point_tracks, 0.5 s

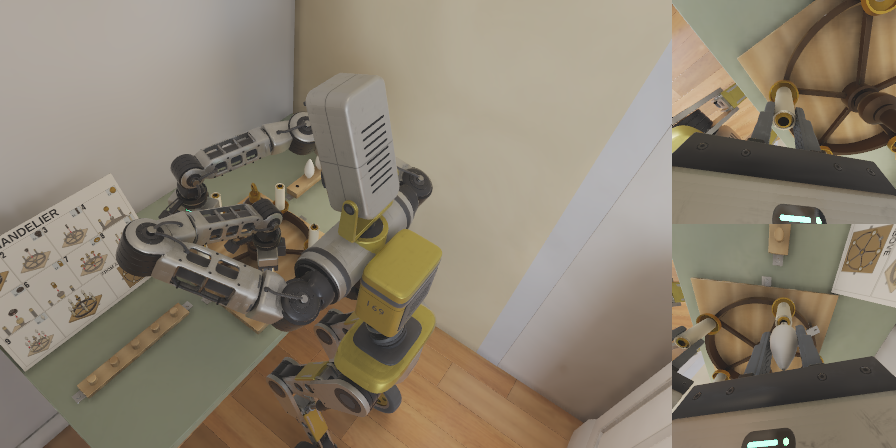R -346 24 1225, -9 67 74, -95 -28 14, 33. L -175 121 1239, -8 67 74, -16 -74 66, 27. Base. Camera 1147, 8 -67 -74
0: (192.3, 198.8, 1.136)
1: (207.9, 235.3, 1.221)
2: (188.9, 229.4, 1.228)
10: (265.5, 240.1, 1.150)
11: (266.1, 263.1, 1.254)
12: (267.3, 277.7, 1.224)
base: (0.000, 0.000, 0.000)

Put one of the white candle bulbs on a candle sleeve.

0: (192.9, 202.3, 1.145)
1: (206.6, 237.8, 1.230)
2: (191.2, 233.0, 1.236)
10: (265.5, 240.1, 1.150)
11: (266.4, 267.2, 1.245)
12: (266.9, 273.5, 1.232)
